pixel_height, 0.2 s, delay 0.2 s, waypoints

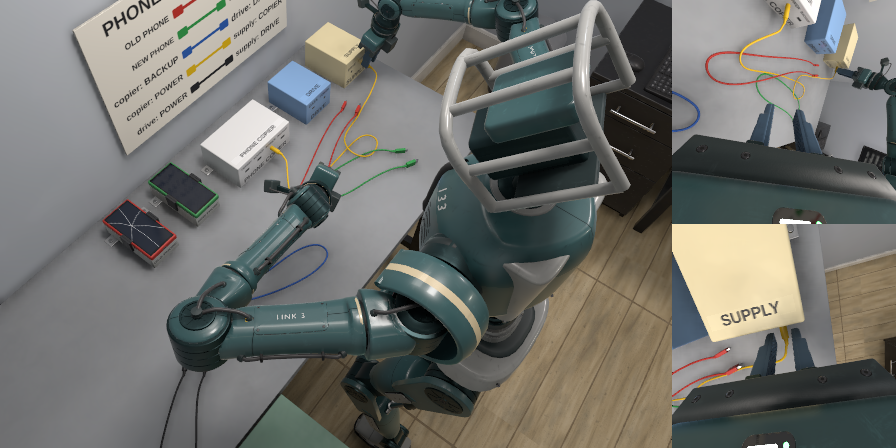R 147 1055 1162, -18 98 13, 61 0 79, 22. L 24 962 682, 14 67 73, 41 -71 57, 28. Base. Camera 1122, 5 85 52, 100 -5 0

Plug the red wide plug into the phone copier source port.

R371055101496522498500 L322183160499502500500 B500500500
